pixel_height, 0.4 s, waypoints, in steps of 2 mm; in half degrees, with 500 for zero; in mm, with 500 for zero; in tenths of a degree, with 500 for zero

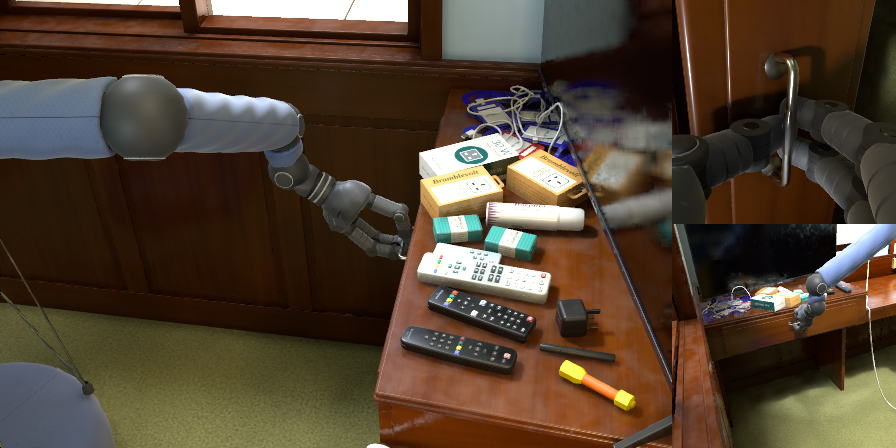R 65 1056 1318, 81 57 -18, -55 83 13, 0, tips 0 -6 173, 15 6 176, -15 6 176. Base. Camera 1823, -4 61 79, 100 7 0

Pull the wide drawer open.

R388239383500500500500t500530480i500474485m500475485
